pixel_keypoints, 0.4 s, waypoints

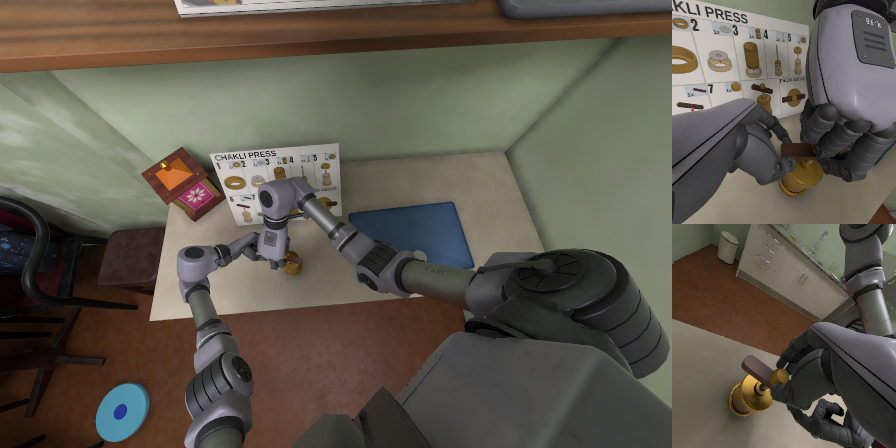R -160 97 755, 0 37 93, -23 91 -36, 23, tips 15 28 124, 22 66 125, 5 66 124, -11 40 66, -27 37 59. L -209 94 783, 69 44 58, -15 86 -48, 6, tips 15 -33 123, 22 -62 125, 5 -45 63, -12 -43 56, -28 -40 51. Base. Camera 913, 0 -36 -93

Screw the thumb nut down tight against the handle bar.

R439528500451540494445550505t501508498i500496499m500496500r500500495l500500496 L401519500434545503436538497t508467484i497533483m500500500r500500500l500501501 B500500500
